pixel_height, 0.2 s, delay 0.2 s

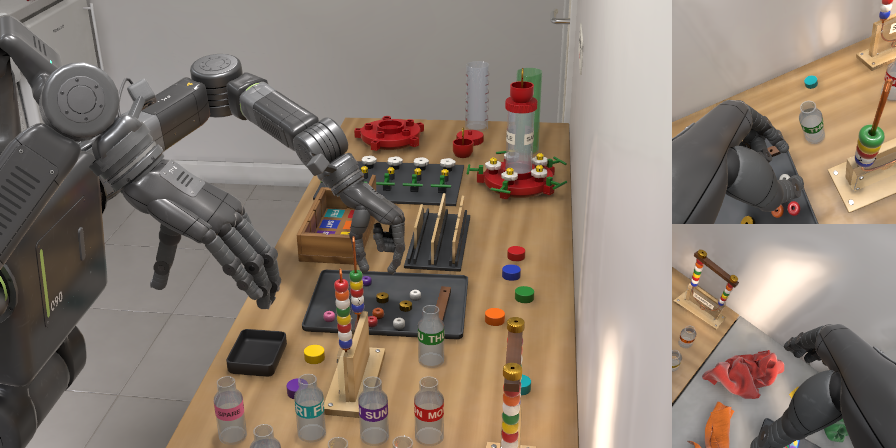R -149 482 824, 0 100 0, 98 0 -20, 96, tips 15 -12 123, 21 106 124, 4 106 125, -13 107 122, -28 104 102. L 29 772 1352, -7 94 -33, -98 0 20, 17, tips 16 -25 124, 15 -69 125, 7 -44 73, -10 -41 66, -21 -39 59. Base. Camera 914, -2 46 89, 100 5 0

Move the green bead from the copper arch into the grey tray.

R212281432 L359255183500500500499t500501500i500500500m499501501r500500500l500500500 B500500500
